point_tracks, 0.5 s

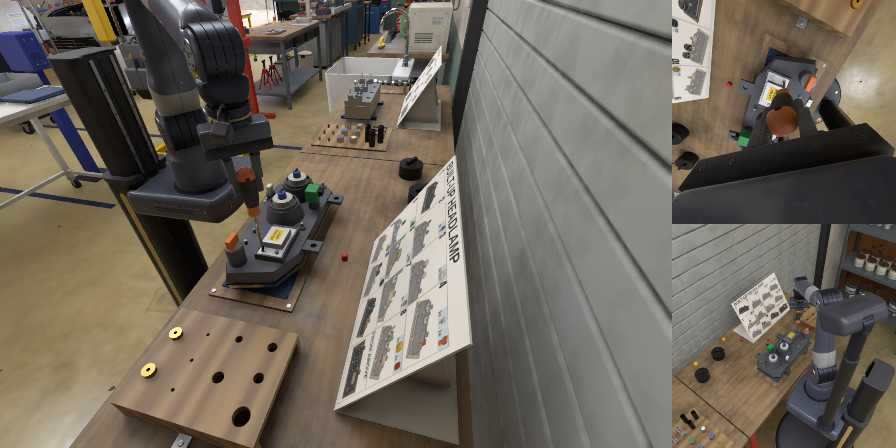R -164 -70 582, 3 78 62, -91 28 -30, 32. Base. Camera 1417, -3 -78 -63
0: (231.7, 121.8, 0.508)
1: (260.6, 182.1, 0.590)
2: (233.0, 188.8, 0.574)
base: (0.000, 0.000, 0.000)

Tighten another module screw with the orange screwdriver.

0: (230.5, 122.6, 0.509)
1: (248.9, 187.7, 0.578)
2: (242.6, 184.1, 0.589)
